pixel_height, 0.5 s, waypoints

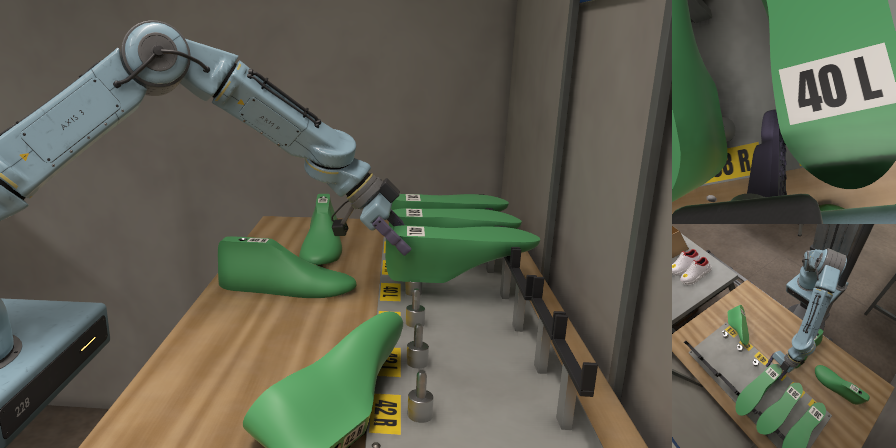R 124 323 1007, 70 71 -10, -16 2 -99, 72. Base. Camera 433, 0 29 96, 100 0 0

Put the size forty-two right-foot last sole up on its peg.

R390212150500500500500 B500499500
